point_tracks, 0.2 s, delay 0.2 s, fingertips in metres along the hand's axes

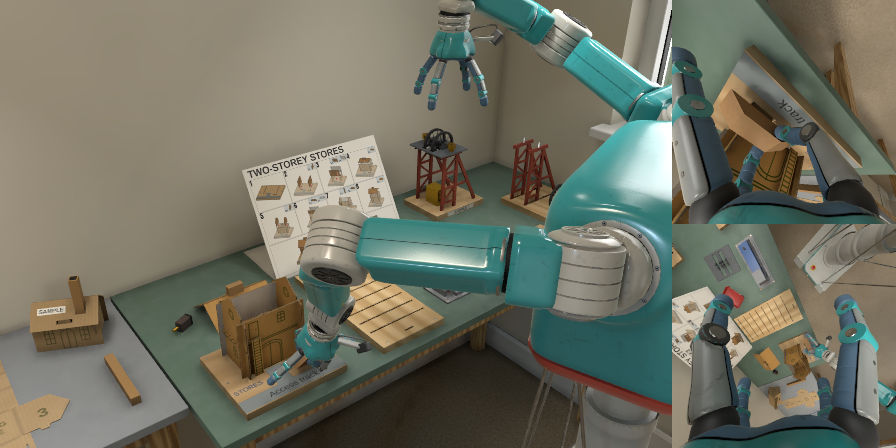R 225 -255 1299, 3 88 47, -59 39 -70, 126, tips 0 -73 123, 72 0 123, 0 72 123, -72 0 123. L -50 283 1336, -19 66 73, 55 68 -47, 24, tips 0 -4 118, 97 0 108, 0 -42 124, -97 0 108. Base. Camera 931, -2 -88 -47
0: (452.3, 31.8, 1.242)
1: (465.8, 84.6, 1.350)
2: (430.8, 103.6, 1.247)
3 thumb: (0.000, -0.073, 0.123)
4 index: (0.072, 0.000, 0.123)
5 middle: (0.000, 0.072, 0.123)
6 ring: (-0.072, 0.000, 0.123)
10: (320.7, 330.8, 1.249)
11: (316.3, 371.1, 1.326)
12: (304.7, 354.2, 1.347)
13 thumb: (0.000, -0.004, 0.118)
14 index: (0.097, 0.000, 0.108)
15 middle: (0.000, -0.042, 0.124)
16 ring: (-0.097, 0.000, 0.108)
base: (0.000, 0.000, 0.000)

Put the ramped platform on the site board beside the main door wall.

0: (452.5, 31.5, 1.241)
1: (466.0, 84.4, 1.349)
2: (431.0, 103.4, 1.246)
10: (318.8, 331.4, 1.255)
11: (312.8, 368.4, 1.336)
12: (305.5, 357.5, 1.350)
13 thumb: (0.000, -0.007, 0.116)
14 index: (0.096, 0.000, 0.108)
15 middle: (0.000, -0.035, 0.123)
